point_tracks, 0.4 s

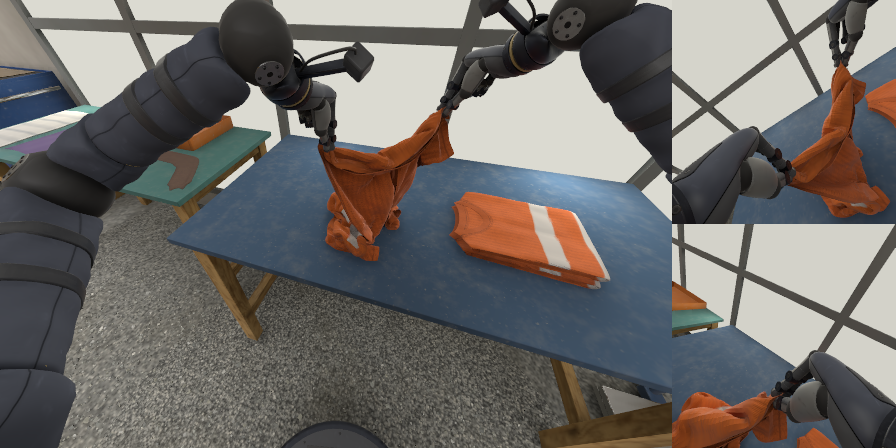R 227 -238 486, -30 50 81, 7 -84 54, 0, tips 15 39 125, 25 48 125, 7 49 126, -10 43 56, -22 42 51. L -15 -154 455, 13 58 81, -25 81 -54, 0, tips 13 -42 124, 22 -44 123, 7 -54 125, -10 -43 56, -22 -42 51. Base. Head 4 43. Camera 1323, 0 -73 -69
0: (495.6, 40.5, 0.388)
1: (446.9, 109.5, 0.480)
2: (445.1, 103.9, 0.491)
3: (0.015, 0.039, 0.125)
4: (0.025, 0.048, 0.125)
5: (0.007, 0.049, 0.126)
6: (-0.010, 0.043, 0.056)
7: (-0.022, 0.042, 0.051)
10: (314.8, 75.0, 0.358)
11: (325.9, 146.0, 0.449)
12: (328.7, 139.5, 0.460)
13: (0.013, -0.042, 0.124)
14: (0.022, -0.044, 0.123)
15: (0.007, -0.054, 0.125)
16: (-0.010, -0.043, 0.056)
17: (-0.022, -0.042, 0.051)
base: (0.000, 0.000, 0.000)
head: (0.073, 0.756)

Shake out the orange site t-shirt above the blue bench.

0: (506.9, 22.4, 0.348)
1: (452.5, 100.6, 0.444)
2: (450.5, 94.4, 0.454)
3: (0.020, 0.076, 0.107)
4: (0.018, 0.032, 0.117)
5: (0.004, 0.031, 0.115)
6: (-0.010, 0.042, 0.056)
7: (-0.021, 0.041, 0.052)
10: (268.9, 41.9, 0.339)
11: (295.3, 120.4, 0.434)
12: (298.1, 113.7, 0.444)
13: (0.020, -0.075, 0.106)
14: (0.018, -0.032, 0.118)
15: (0.005, -0.037, 0.117)
16: (-0.011, -0.043, 0.056)
17: (-0.021, -0.042, 0.051)
